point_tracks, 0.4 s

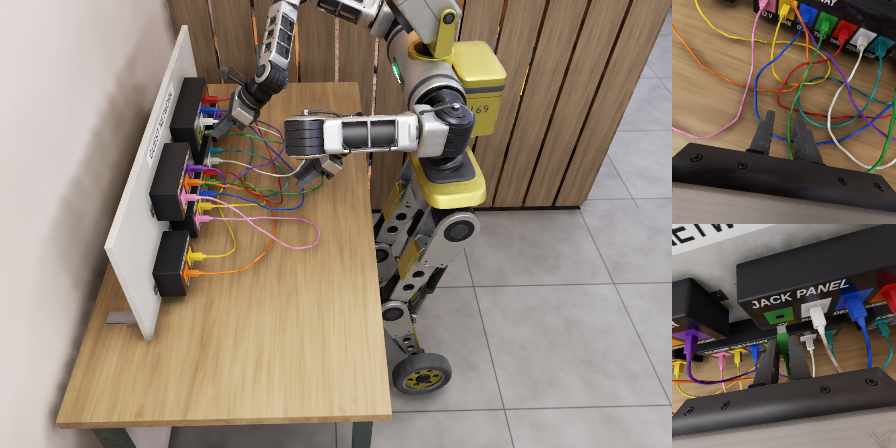R -299 -238 1426, -71 51 49, -3 -72 70, 14. L -93 -116 1462, -70 57 43, -16 -71 68, 26. Base. Camera 1039, 0 -70 -72
0: (246.9, 99.8, 1.367)
1: (216.3, 133.0, 1.414)
2: (217.9, 125.0, 1.438)
10: (331.2, 149.5, 1.410)
11: (298.1, 172.7, 1.477)
12: (300.1, 184.3, 1.446)
base: (0.000, 0.000, 0.000)

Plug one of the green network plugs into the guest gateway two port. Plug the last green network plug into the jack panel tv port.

0: (242.8, 99.5, 1.366)
1: (212.7, 131.1, 1.418)
2: (213.6, 126.3, 1.432)
10: (331.0, 149.5, 1.410)
11: (297.9, 172.7, 1.477)
12: (300.0, 184.3, 1.446)
